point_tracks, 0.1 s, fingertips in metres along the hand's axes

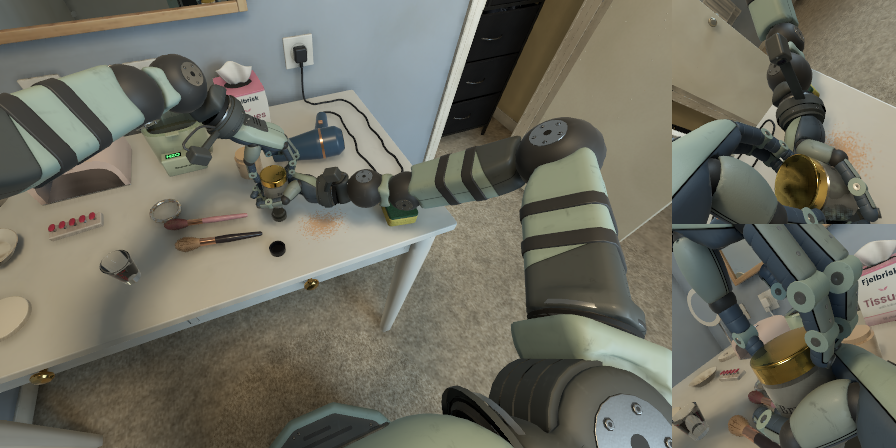R -144 -43 582, -84 54 -13, -52 -69 51, 9, tips 18 27 102, 17 53 104, 3 42 103, -11 46 101. L -111 -91 555, -1 60 80, -95 25 -20, 43, tips 13 -9 105, 20 -65 106, 5 -64 105, -9 -34 55. Camera 541, 0 -61 -80
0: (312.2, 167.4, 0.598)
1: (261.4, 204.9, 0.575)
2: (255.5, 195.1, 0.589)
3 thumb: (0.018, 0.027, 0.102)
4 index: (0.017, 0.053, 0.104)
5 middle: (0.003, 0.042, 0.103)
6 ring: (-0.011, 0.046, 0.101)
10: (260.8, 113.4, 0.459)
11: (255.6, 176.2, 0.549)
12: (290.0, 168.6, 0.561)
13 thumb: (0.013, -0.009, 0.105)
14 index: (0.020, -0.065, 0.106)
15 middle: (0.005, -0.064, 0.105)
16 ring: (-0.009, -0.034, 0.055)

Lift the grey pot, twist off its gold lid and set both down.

0: (312.2, 167.3, 0.598)
1: (260.5, 203.4, 0.577)
2: (256.4, 196.5, 0.587)
3 thumb: (0.018, 0.038, 0.099)
4 index: (0.017, 0.046, 0.102)
5 middle: (0.003, 0.041, 0.102)
6 ring: (-0.011, 0.045, 0.101)
10: (260.7, 113.5, 0.459)
11: (256.5, 176.1, 0.549)
12: (289.1, 168.8, 0.561)
13 thumb: (0.013, -0.011, 0.104)
14 index: (0.020, -0.060, 0.106)
15 middle: (0.005, -0.063, 0.105)
